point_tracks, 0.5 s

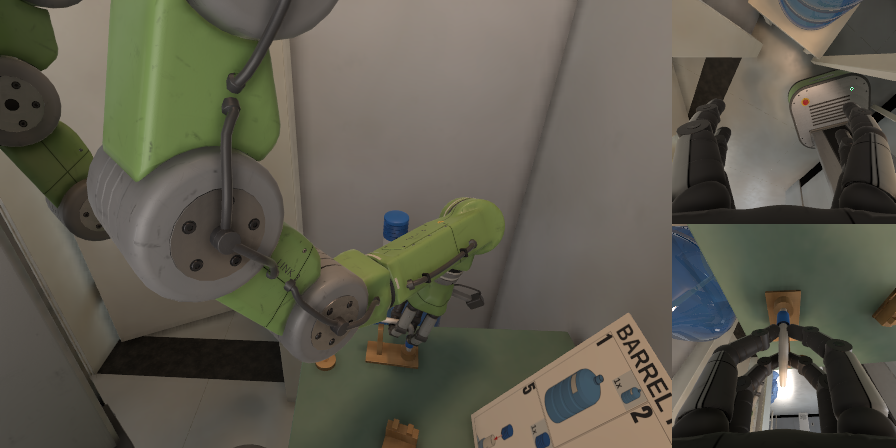R 123 194 733, -30 77 57, -18 54 -82, 5, tips 19 -11 146, 18 10 147, -18 6 146, -18 -5 146. L -169 167 968, 2 84 54, 47 47 -75, 126, tips 18 74 147, 18 -74 147, -18 -74 147, -18 74 147. Base. Camera 636, -1 -84 -54
0: (430.5, 283.8, 0.665)
1: (402.2, 323.0, 0.743)
2: (401.6, 333.1, 0.723)
3: (0.019, -0.011, 0.146)
4: (0.018, 0.010, 0.147)
5: (-0.018, 0.006, 0.146)
6: (-0.018, -0.005, 0.146)
10: (259.9, 251.9, 0.904)
11: (276.5, 310.4, 0.913)
12: (256.1, 274.6, 1.023)
13: (0.018, 0.074, 0.147)
14: (0.018, -0.074, 0.147)
15: (-0.018, -0.074, 0.147)
16: (-0.018, 0.074, 0.147)
base: (0.000, 0.000, 0.000)

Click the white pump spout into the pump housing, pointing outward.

0: (424.6, 235.5, 0.717)
1: (398.2, 284.5, 0.776)
2: (403.0, 291.1, 0.761)
3: (0.018, -0.002, 0.142)
4: (0.018, -0.004, 0.140)
5: (-0.018, -0.005, 0.140)
6: (-0.018, 0.007, 0.140)
